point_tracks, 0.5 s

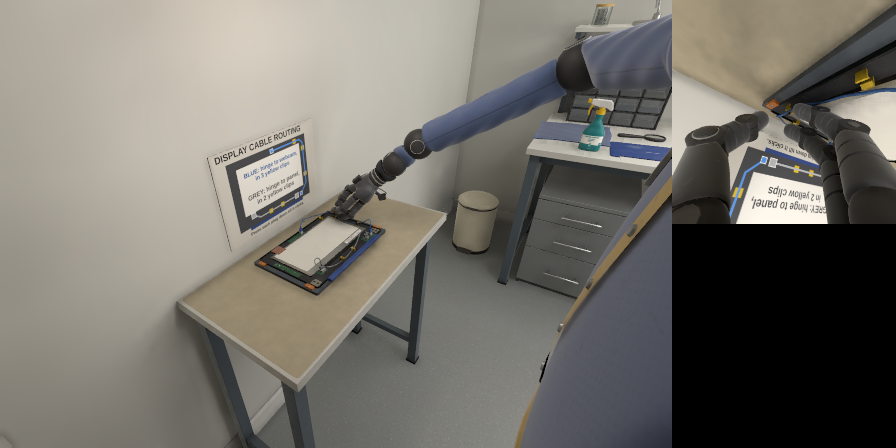R 11 -55 1235, -66 51 56, -7 70 -71, 25, tips 0 -32 177, 15 21 178, -15 11 178. Base. Camera 1468, -5 -85 -52
0: (361.7, 188.5, 1.168)
1: (338.4, 203.3, 1.251)
2: (337.6, 211.8, 1.219)
3: (0.000, -0.032, 0.177)
4: (0.015, 0.021, 0.178)
5: (-0.015, 0.011, 0.178)
base: (0.000, 0.000, 0.000)

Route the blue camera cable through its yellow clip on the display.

0: (358.2, 190.4, 1.148)
1: (341.3, 203.7, 1.251)
2: (336.8, 211.8, 1.221)
